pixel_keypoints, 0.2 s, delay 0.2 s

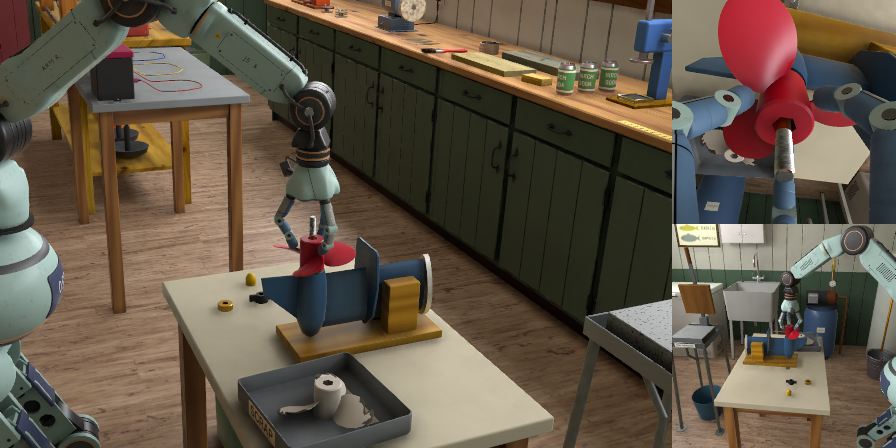R -43 31 1518, -2 93 37, 100 -2 9, 51, tips 0 -34 146, 29 17 146, -29 17 146. Base. Camera 796, 3 -93 -36

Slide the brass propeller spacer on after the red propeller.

R476418496458512496493511496t500503499i497498499m503498499 B500500500
